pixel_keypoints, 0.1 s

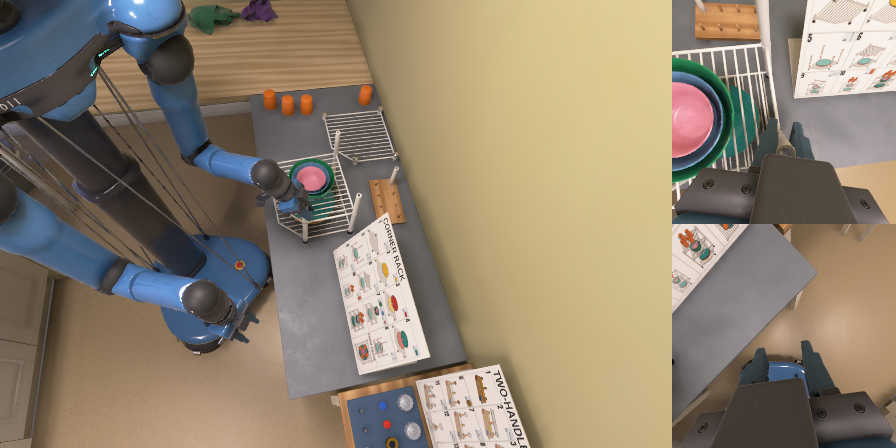R -233 278 936, 24 54 81, -39 81 -43, 44. L -85 -36 1094, 43 42 80, -6 90 -44, 18. Base. Camera 1997, 7 -44 -90

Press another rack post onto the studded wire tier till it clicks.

R389632500 L451456510471488513472479506 B500500500
